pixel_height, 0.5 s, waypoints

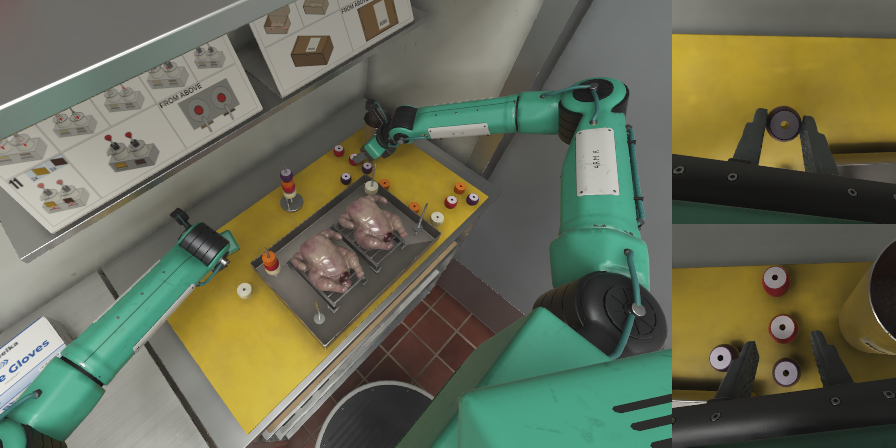R 78 782 722, -43 84 33, 60 -1 80, 52. L -293 757 370, -23 90 36, 83 0 55, 33. Base. Camera 856, 0 86 52, 100 0 0

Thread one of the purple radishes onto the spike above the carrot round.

R362152073 L249224220499500500495 B500500500
